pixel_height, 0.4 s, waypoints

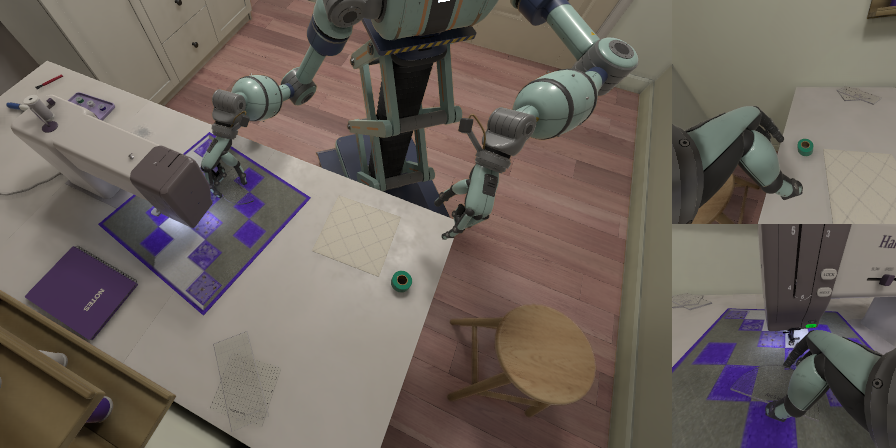R -292 779 522, 29 86 -41, -80 -1 -59, 40, tips 16 8 124, 15 81 125, 6 45 63, -10 43 56. L 231 642 350, -46 89 -3, -4 2 100, 45, tips 15 -5 124, 15 -87 125, 6 -44 74, -10 -40 66. Camera 794, 0 89 46, 100 0 0

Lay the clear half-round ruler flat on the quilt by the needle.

R230187010500500500512t499492500i500513501m500499511r500498509 L442218151500500500499t500501500i500500500m500500500r500500500
